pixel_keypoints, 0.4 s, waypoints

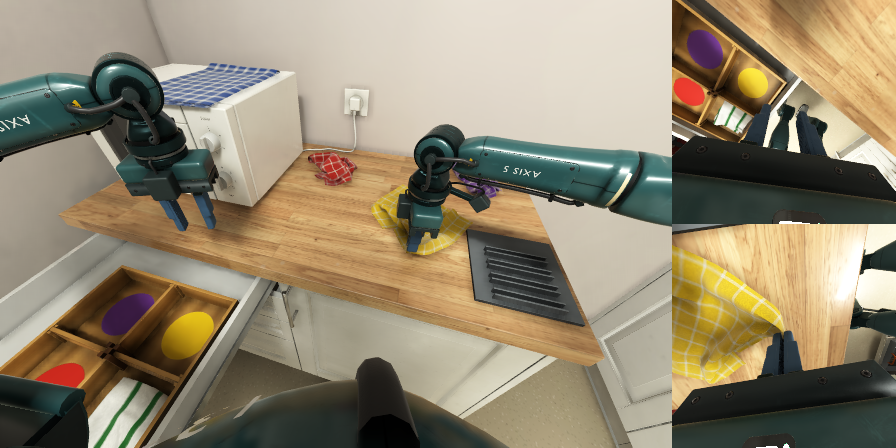R 160 42 520, 1 75 66, -17 65 -74, 3. L -241 -4 428, -1 74 67, 99 -8 10, 36. Base. Head 8 42. Camera 583, 0 -74 -67

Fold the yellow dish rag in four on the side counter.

R591459494577522499578537490 L337398508 E501500
